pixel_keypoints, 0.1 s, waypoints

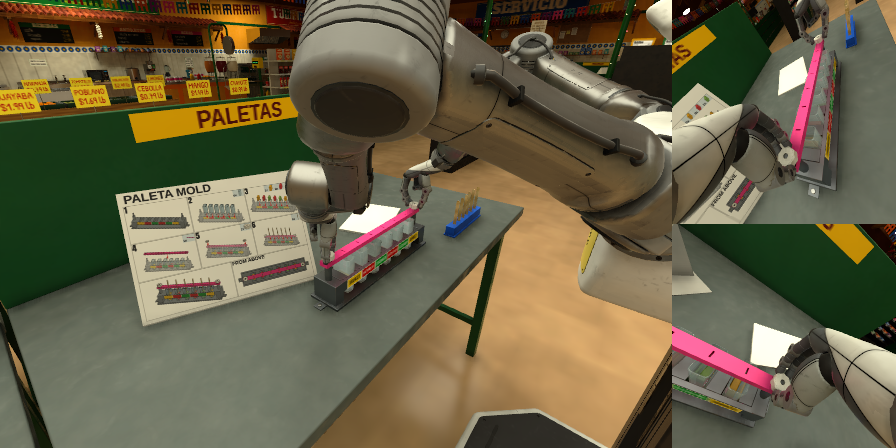R 240 -65 1014, 0 90 44, -66 -33 68, 23, tips 15 30 134, 25 69 135, 7 70 135, -11 44 65. L -20 69 754, 1 90 44, -4 44 -90, 23, tips 16 -32 133, 25 -72 135, 7 -70 134, -11 -44 65. Base. Camera 1328, -1 -90 -44

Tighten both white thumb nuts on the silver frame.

R581410500577470502575464498t501515496i499495499m499492497r500502496 L490471501486547513495539488t500483495i499510497m500509497r500498496 B499500500
